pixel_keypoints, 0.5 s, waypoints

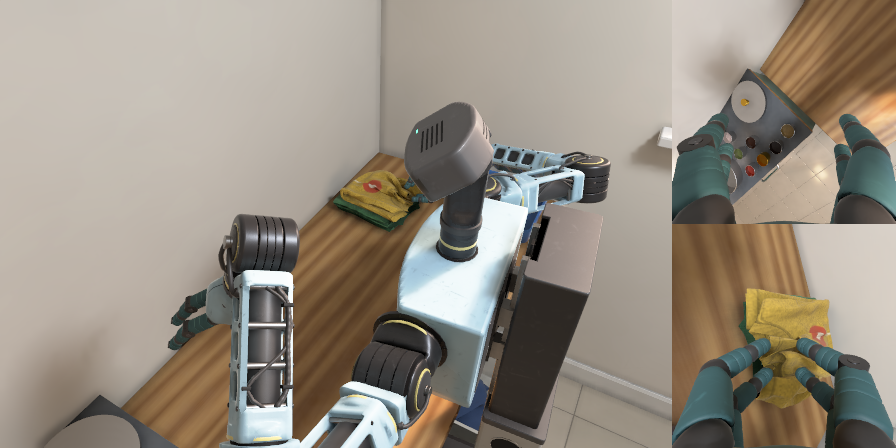R 228 -97 1511, -74 41 54, -47 -88 3, 26, tips 18 -21 131, 19 21 131, -19 21 131, -19 -20 131. L -160 158 744, -35 61 71, 93 15 33, 112, tips 19 66 131, 19 -66 131, -19 -66 131, -19 67 131. Base. Camera 987, -4 -77 -63

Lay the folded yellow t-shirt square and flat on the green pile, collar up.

R601425511569461513561437510i500501500m500500500r500500500 L407598500433668500341657500t500500500i500500500m500501500r500500500 B500500500
